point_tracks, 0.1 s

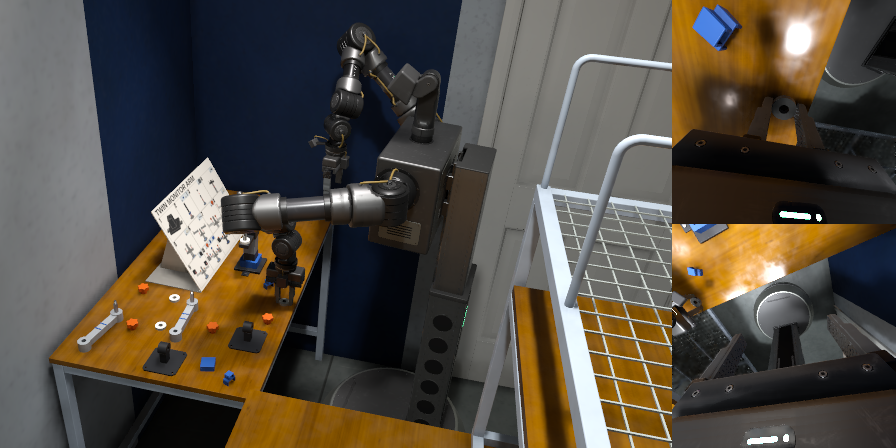R -11 -123 2059, -7 86 50, 33 -46 83, 110. L -161 237 1953, -8 86 50, 97 17 -15, 31. Base. Camera 2013, 7 -86 -50
0: (334.3, 152.1, 1.999)
1: (325.0, 193.9, 2.005)
2: (338.1, 177.8, 2.113)
10: (284.9, 267.1, 1.893)
11: (291.4, 300.3, 1.949)
12: (275.7, 297.3, 1.957)
base: (0.000, 0.000, 0.000)

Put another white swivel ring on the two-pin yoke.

0: (334.4, 152.1, 1.999)
1: (325.0, 193.9, 2.005)
2: (338.1, 177.8, 2.113)
10: (285.2, 259.8, 1.881)
11: (287.0, 292.5, 1.940)
12: (280.8, 291.3, 1.943)
